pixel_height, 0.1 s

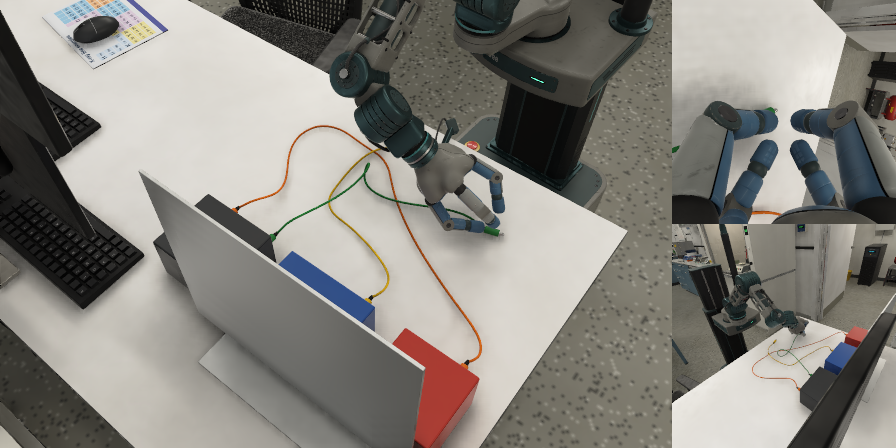R 220 940 697, 68 67 -28, 17 -52 -84, 25, tips 0 -22 158, 22 0 158, 0 22 158, -22 0 157. Camera 994, -3 81 59, 100 4 0

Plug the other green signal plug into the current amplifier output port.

R491221033497500493501t500499500i500500500m500500499r500500500
